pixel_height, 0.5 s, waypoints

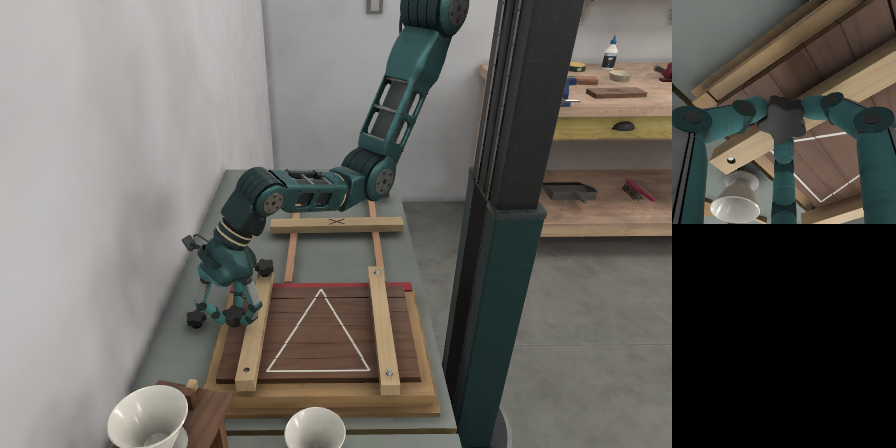R -188 611 702, -1 100 1, 89 0 45, 32, tips 0 -24 152, 21 12 152, -21 12 152. Base. Camera 739, 0 52 86, 100 1 0

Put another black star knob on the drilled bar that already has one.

R241349134499474499485t500516493i484488491m516488491 B500500500
